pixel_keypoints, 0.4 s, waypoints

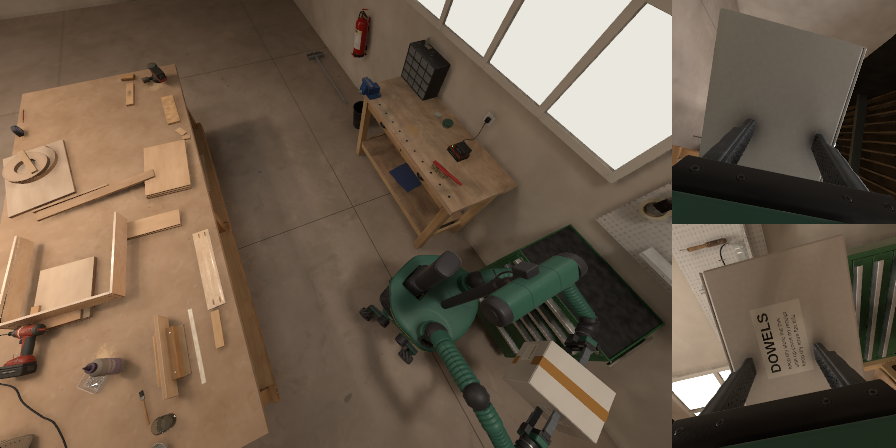R 900 805 1059, 76 -56 33, -5 46 89, 80. L 1087 647 1145, -69 63 -36, 5 -45 -89, 80. Base. Camera 1493, 4 -45 -89

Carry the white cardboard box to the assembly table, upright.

R697809502719777506702771496 L740678491740711497724710488 B458500500
